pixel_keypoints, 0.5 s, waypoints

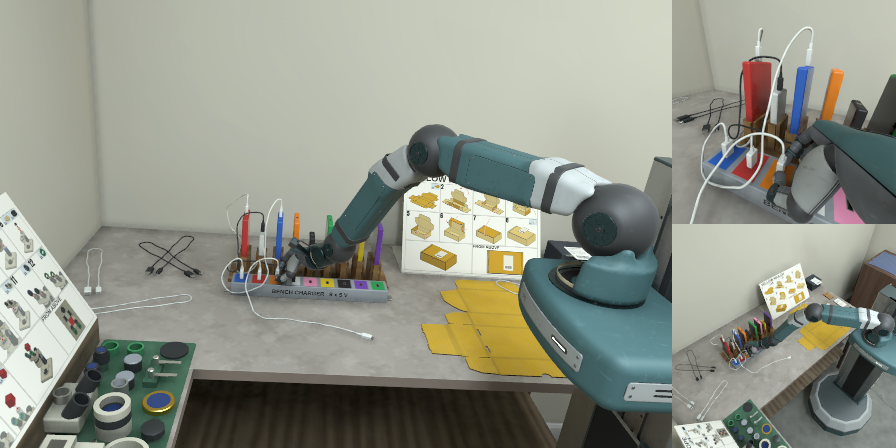R -152 139 1440, -67 69 25, -9 -42 90, 4, tips 19 33 107, 19 59 109, 7 45 62. Base. Camera 707, 10 -93 -37

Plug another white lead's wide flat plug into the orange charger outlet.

R471535501440585503440580498t502529479i506471476m500500501 B500500500
